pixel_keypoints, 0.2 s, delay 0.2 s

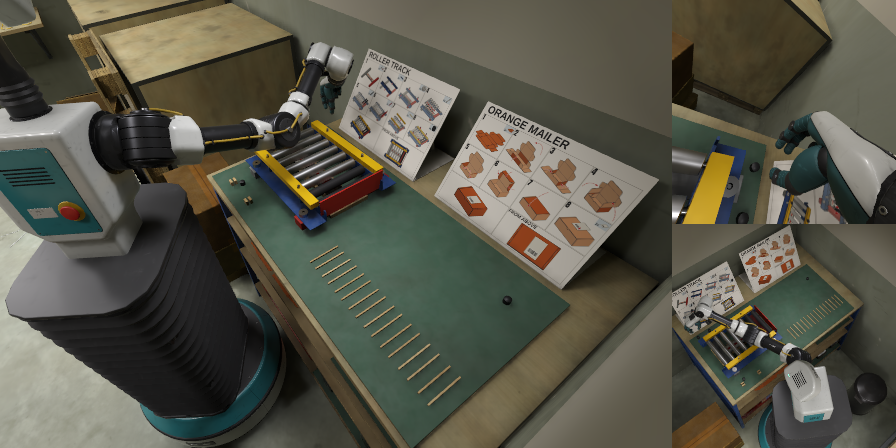R -22 -421 1272, 7 68 73, -33 -67 66, 27, tips 15 26 125, 24 68 125, 6 68 125, -10 40 66, -22 39 59. Base. Camera 757, -6 -68 -73

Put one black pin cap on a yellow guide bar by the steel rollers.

R492309548497359543492348547t500500500i500500500m501500500l500500500 B500500500
